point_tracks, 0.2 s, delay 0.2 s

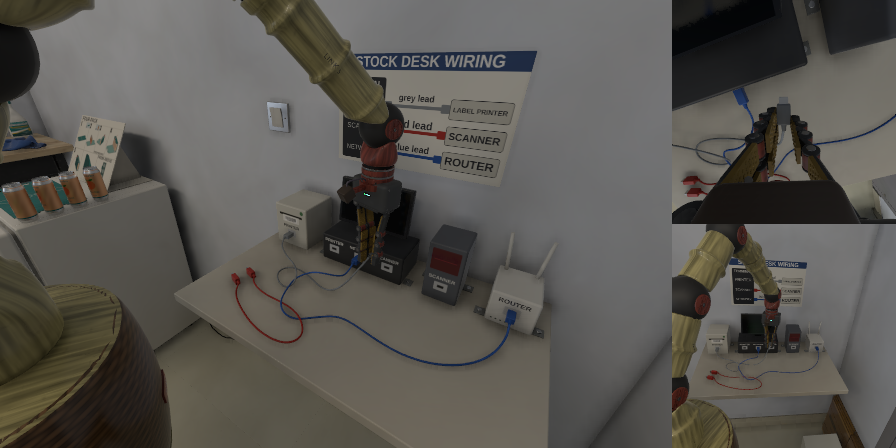R 79 67 672, -1 88 47, 65 36 -66, 17. Base. Camera 483, 1 -88 -47
0: (374.1, 204.1, 0.616)
1: (364.3, 249.4, 0.684)
2: (376.3, 256.4, 0.660)
base: (0.000, 0.000, 0.000)

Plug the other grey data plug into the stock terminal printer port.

0: (328.6, 202.5, 0.662)
1: (325.4, 245.2, 0.730)
2: (335.3, 248.9, 0.716)
